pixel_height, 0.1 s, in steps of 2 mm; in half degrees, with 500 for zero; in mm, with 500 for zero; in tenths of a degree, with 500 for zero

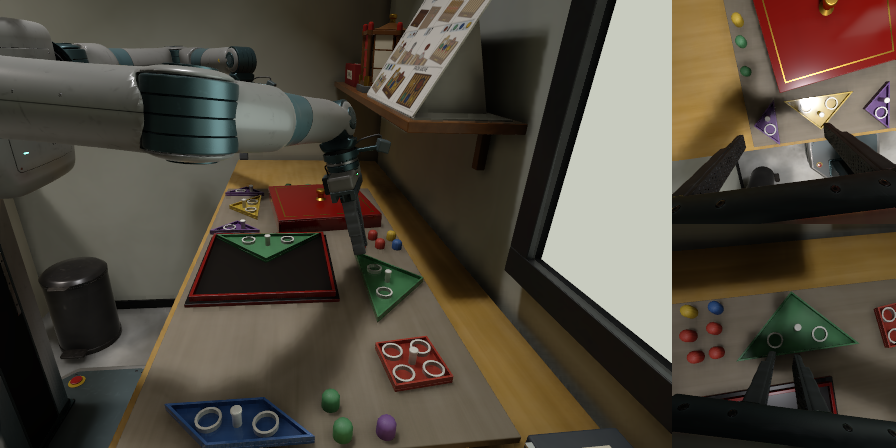R 65 360 719, 25 97 -6, -16 -2 -99, 28. L -270 277 1178, 0 100 0, 12 0 -99, 128. Base. Camera 1247, 2 40 92, 100 -4 0

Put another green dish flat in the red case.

R385251442500506491500 L245149485 B500500500
